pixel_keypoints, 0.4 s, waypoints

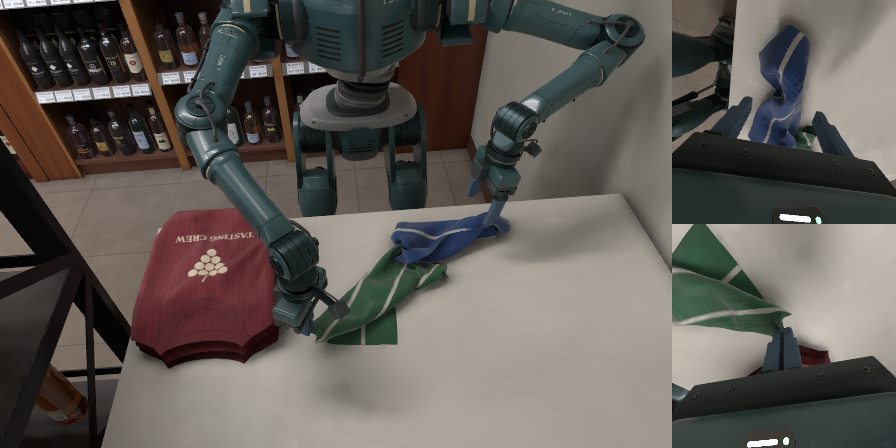R -55 188 917, 4 68 73, -42 68 -60, 3. L 313 -40 1079, -12 73 67, 19 68 -71, 85. Base. Camera 1678, -6 -68 -73

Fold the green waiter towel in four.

R461594500471646498466656502 L663394486654486488635439488 B500500500
